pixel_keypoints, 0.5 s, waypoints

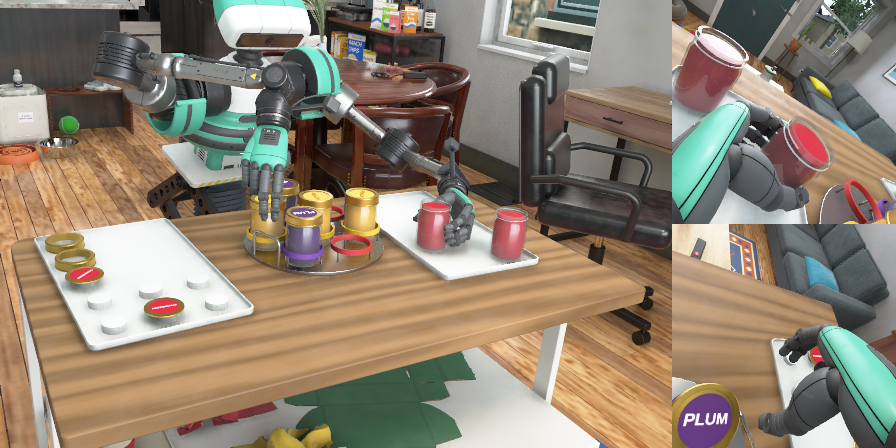R -111 -34 1244, -7 93 36, -7 36 -93, 72, tips 15 3 124, 24 90 125, 6 91 125, -10 41 66, -21 39 60. L 203 -1 1436, -71 44 -55, -69 -30 66, 64, tips 15 -5 125, 21 -84 126, 4 -84 125, -12 -83 122, -27 -82 109. Base. Camera 580, 6 -93 -37

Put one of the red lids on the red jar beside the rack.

R376427429380514436369548426t500500500i500500500m500500500r500500500l500500500 L633460500585490496609504505t503454490i499524497m500513498r501505499l500502500 B500500500
